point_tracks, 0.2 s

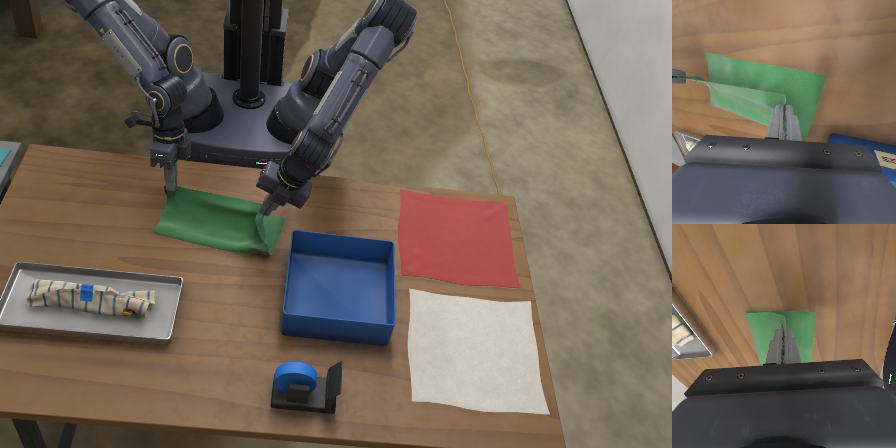R -377 -91 1635, -8 82 57, 17 -55 82, 2. L -158 -34 1620, -49 53 70, 86 44 27, 3. Base. Camera 1248, 12 -68 -73
0: (167.9, 136.7, 1.567)
1: (168.8, 185.6, 1.626)
2: (172.3, 180.8, 1.644)
10: (288.8, 177.6, 1.536)
11: (269.8, 210.0, 1.623)
12: (261.0, 205.6, 1.617)
base: (0.000, 0.000, 0.000)

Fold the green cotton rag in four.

0: (173.4, 135.7, 1.597)
1: (171.7, 185.1, 1.648)
2: (175.0, 181.2, 1.666)
10: (291.6, 178.4, 1.559)
11: (270.9, 210.4, 1.642)
12: (263.4, 206.2, 1.637)
